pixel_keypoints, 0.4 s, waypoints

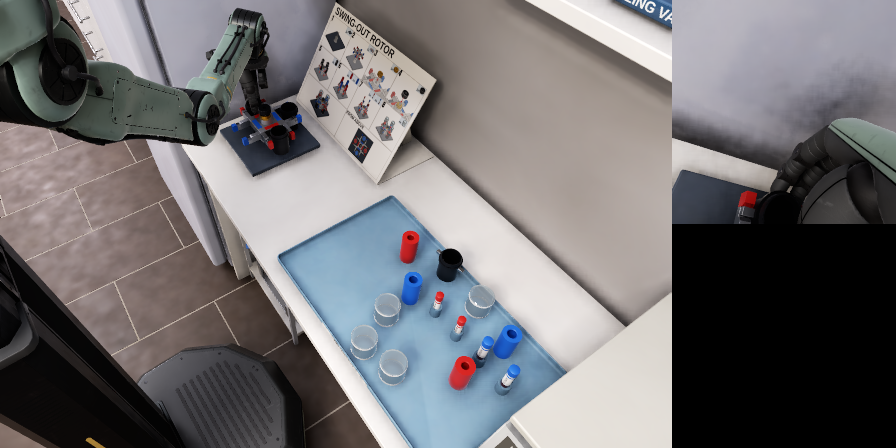R -227 -334 1367, 10 81 58, -21 -56 80, 40, tips 20 26 149, 31 85 150, 8 85 150, -14 51 67. Base. Camera 949, -2 -62 -79

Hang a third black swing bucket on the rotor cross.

R409255500418326497417312502t500497500i500503500m500502500r500499501 B500500500
